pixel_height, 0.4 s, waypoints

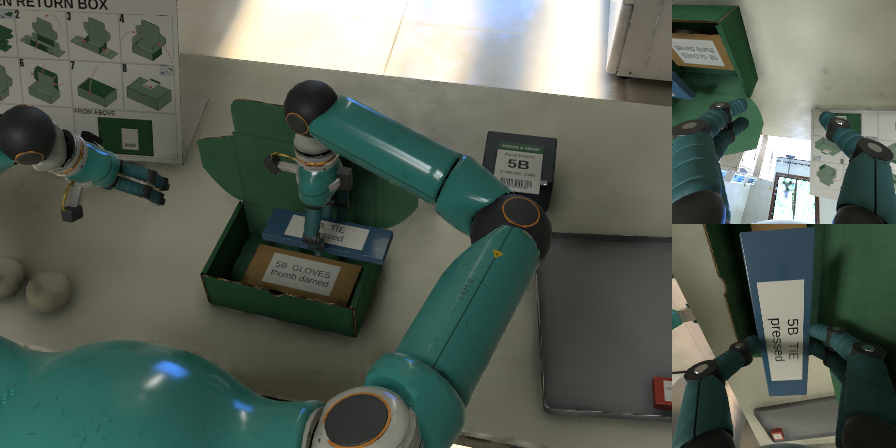R -69 918 802, 1 100 -1, 31 0 95, 52, tips 0 -34 145, 12 34 147, -12 35 147. L -358 865 856, 28 86 43, -92 12 37, 80, tips 0 49 146, 12 -48 147, -12 -48 147. Base. Camera 1061, -4 75 66, 100 6 0

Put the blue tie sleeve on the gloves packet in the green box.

R296234114501500500485t500516496i500486498m500486498 L131187196500500500501t500500500i500500500m500500500 B500500500
